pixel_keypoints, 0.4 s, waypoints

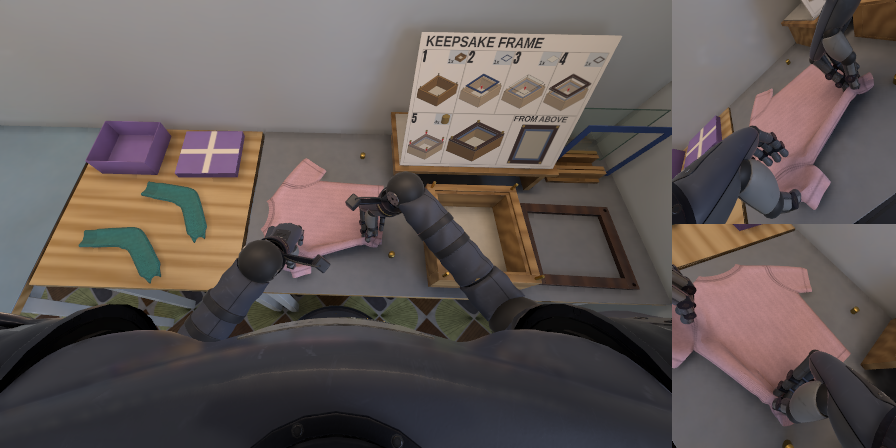R 82 29 726, -5 80 60, -29 -59 76, 0, tips 15 36 126, 21 50 125, 3 51 126, -12 47 122, -28 49 109. L -102 73 677, -1 50 87, -12 86 -50, 48, tips 15 -15 124, 21 -78 125, 4 -78 126, -13 -79 122, -28 -80 109. Base. Head 0 66. Camera 1498, 0 -41 -91

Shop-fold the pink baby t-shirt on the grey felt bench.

R535458499t505536483i498480491m502490494r500500500l500501500 L454540491459582505463544496t500500500i500499500m500500500r500499500l500500500 B500500500 E501500
